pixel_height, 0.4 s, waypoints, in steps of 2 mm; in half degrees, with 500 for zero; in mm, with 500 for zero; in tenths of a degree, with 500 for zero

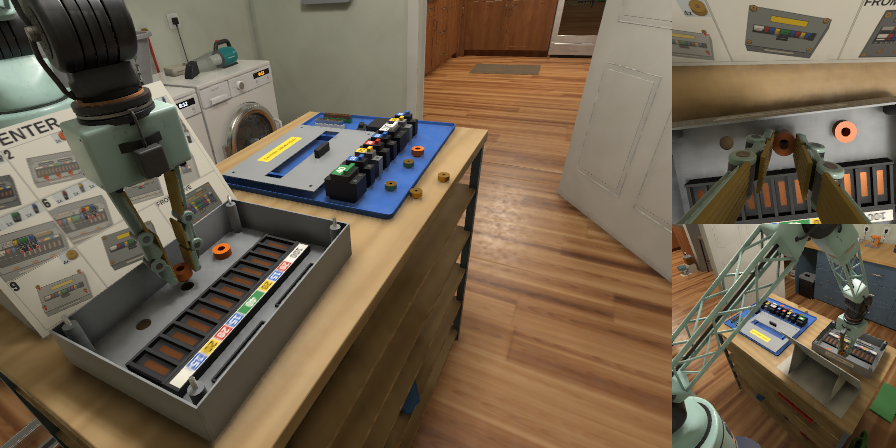R -284 372 486, 0 100 0, 67 -1 74, 28. Base. Camera 1312, -5 55 83, 100 9 0

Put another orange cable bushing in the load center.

R178264467499500500472 B500500500
